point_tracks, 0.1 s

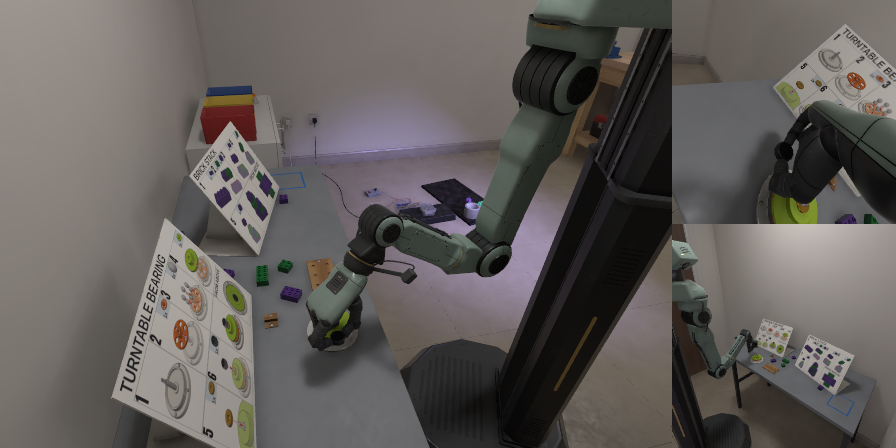R 0 243 801, -1 83 56, -80 33 -51, 14, tips 23 33 129, 23 78 131, 8 54 77, -13 50 69. Base. Camera 716, 0 -83 -56
0: (335.4, 297.5, 0.735)
1: (341.2, 334.8, 0.810)
2: (328.3, 342.6, 0.793)
3: (0.023, 0.033, 0.129)
4: (0.023, 0.078, 0.131)
5: (0.008, 0.054, 0.077)
6: (-0.013, 0.050, 0.069)
base: (0.000, 0.000, 0.000)

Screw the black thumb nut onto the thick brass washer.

0: (332.3, 286.9, 0.759)
1: (335.5, 324.8, 0.832)
2: (329.1, 330.1, 0.820)
3: (0.023, 0.037, 0.127)
4: (0.024, 0.072, 0.128)
5: (0.008, 0.054, 0.076)
6: (-0.013, 0.051, 0.067)
